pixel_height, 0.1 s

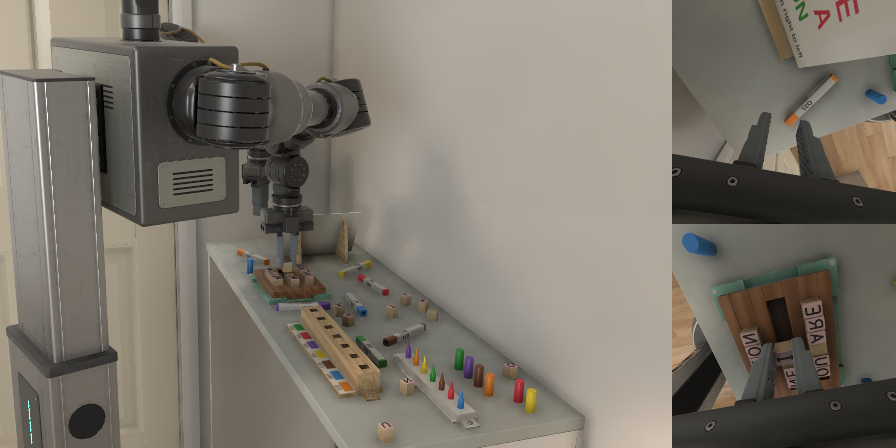R -97 536 1675, 0 100 0, 94 0 34, 19. L -177 476 1907, 0 100 0, -30 0 -95, 29. Base. Camera 597, 1 26 97, 100 -3 0

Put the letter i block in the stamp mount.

R286263052500500500489 L260208121 B500500500
